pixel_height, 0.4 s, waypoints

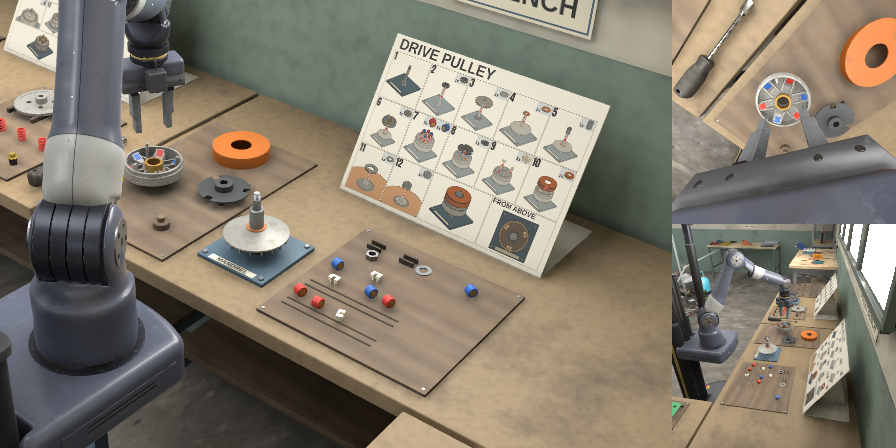R -282 878 1661, 0 100 -1, 89 0 46, 45. Base. Camera 1000, 3 54 84, 100 -5 0

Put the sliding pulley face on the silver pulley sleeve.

R152158048500500500500 B500500500
